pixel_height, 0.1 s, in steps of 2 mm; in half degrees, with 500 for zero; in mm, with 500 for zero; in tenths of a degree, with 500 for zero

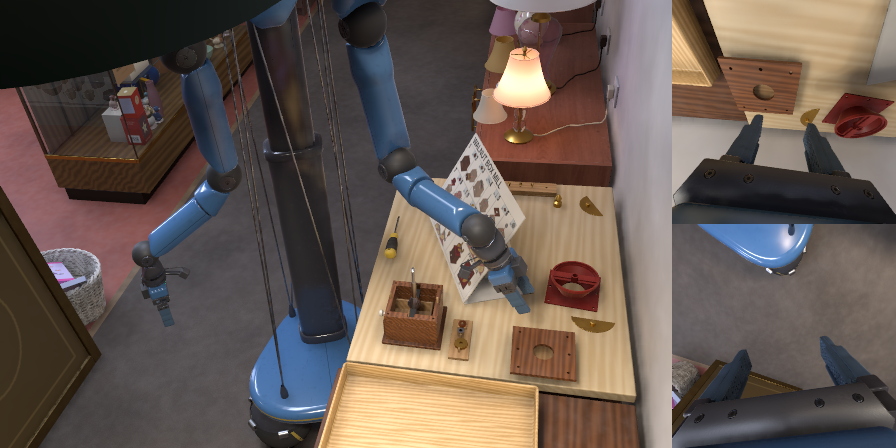R -653 1385 1427, 0 100 0, 33 0 -94, 94. L 328 1163 1149, 48 86 -15, 35 -3 94, 57. Base. Camera 2111, -6 61 79, 99 10 0

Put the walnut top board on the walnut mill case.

R165310363 L538310456496493494500 B500500500
